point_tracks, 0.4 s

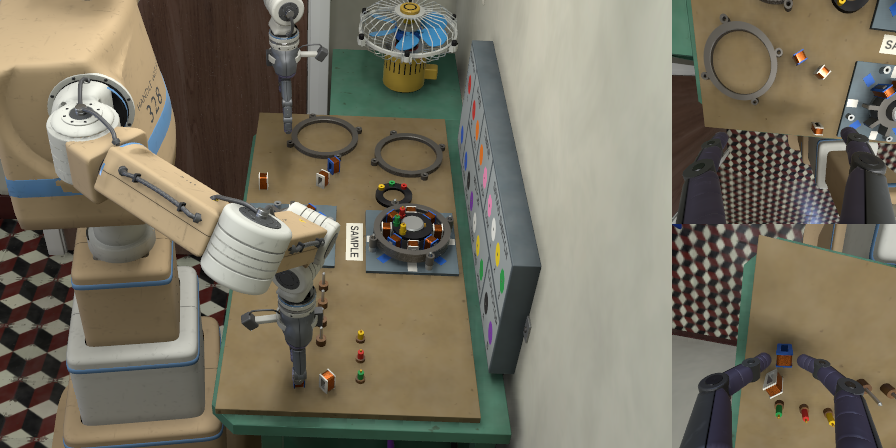R -66 237 1491, -3 75 66, -14 -66 74, 29, tips 0 -23 145, 0 23 146. L -106 -246 1875, -3 75 66, 12 66 -74, 126, tips 0 75 146, 0 -74 147. Base. Camera 2049, 3 -75 -66
0: (295.9, 316.4, 1.412)
1: (297.2, 377.1, 1.473)
2: (294.1, 354.2, 1.510)
3: (0.000, -0.023, 0.145)
4: (0.000, 0.023, 0.146)
10: (283.4, 55.2, 1.796)
11: (287.0, 125.4, 1.821)
12: (281.5, 86.2, 1.930)
13: (0.000, 0.075, 0.146)
14: (0.000, -0.074, 0.147)
base: (0.000, 0.000, 0.000)

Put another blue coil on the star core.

0: (296.3, 320.5, 1.420)
1: (297.6, 380.7, 1.481)
2: (294.5, 357.8, 1.517)
3: (0.000, -0.022, 0.145)
10: (283.5, 55.2, 1.796)
11: (287.0, 125.5, 1.821)
12: (281.5, 86.2, 1.930)
